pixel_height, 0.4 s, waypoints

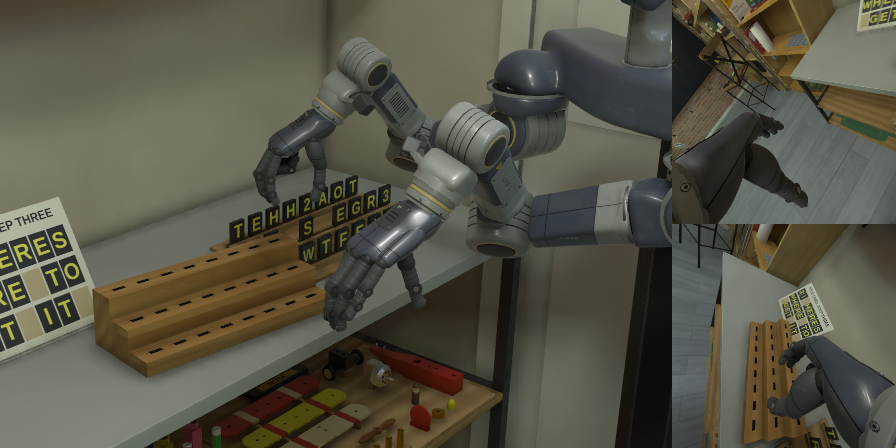R -56 600 1700, -1 100 0, -96 -2 -26, 54, tips 15 12 124, 24 78 125, 6 83 125, -10 40 67, -21 39 60. L 61 582 1244, 0 100 0, 91 0 42, 96, tips 15 12 123, 21 -106 124, 4 -106 125, -13 -107 122, -28 -104 102. Base. Camera 843, 1 36 93, 100 -2 0

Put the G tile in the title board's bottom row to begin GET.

R307190218501523501472t500515500i500488500m500484500r500500499l500500500 L375305261500500500500 B500500500
